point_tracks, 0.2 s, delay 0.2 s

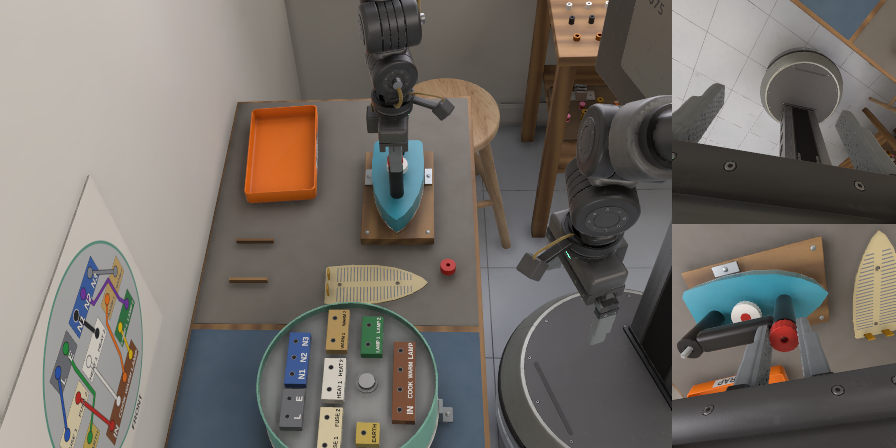R 106 -116 1368, 10 62 78, -7 78 -62, 25. L 309 95 1012, 10 62 78, -27 -74 62, 110. Base. Camera 1930, -10 -62 -78
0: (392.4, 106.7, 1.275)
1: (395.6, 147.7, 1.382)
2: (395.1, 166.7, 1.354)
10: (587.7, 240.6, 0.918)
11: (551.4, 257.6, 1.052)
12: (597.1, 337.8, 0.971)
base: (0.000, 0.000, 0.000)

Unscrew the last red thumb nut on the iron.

0: (392.5, 107.1, 1.274)
1: (399.2, 145.4, 1.385)
2: (391.1, 169.0, 1.352)
10: (588.0, 240.5, 0.918)
11: (551.5, 257.5, 1.052)
12: (597.2, 337.7, 0.971)
